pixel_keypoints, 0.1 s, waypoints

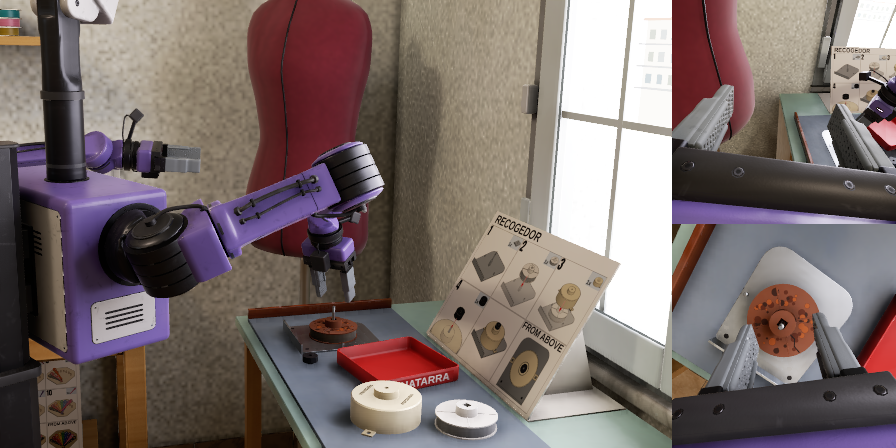R -2 138 1667, 14 86 49, 88 12 -46, 55. L -313 -143 1815, 98 6 18, 15 34 -93, 94. Base. Camera 1313, 2 -97 -22

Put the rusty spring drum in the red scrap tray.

R490529505482597506514605506 L304396500359412500360392500 B500500500
